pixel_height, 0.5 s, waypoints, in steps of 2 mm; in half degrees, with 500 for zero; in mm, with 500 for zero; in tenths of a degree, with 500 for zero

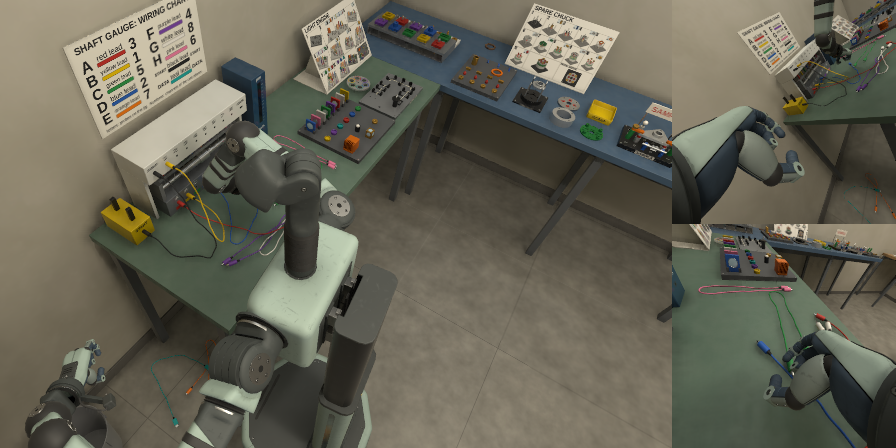R -211 1178 1071, -24 83 51, 96 13 24, 14, tips 14 21 91, 14 58 92, 5 37 63, -9 34 56. L -440 1006 366, 12 91 39, 34 33 -88, 14, tips 14 -21 90, 14 -58 92, 5 -37 62, -8 -34 56. Base. Camera 2106, 7 79 62, 100 -8 0

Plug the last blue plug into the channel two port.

R258183457496534487501t500500500i500500500m500500500r500500500 L100360550500500500499t500500500i500500500m500500500r500500500 B500500500
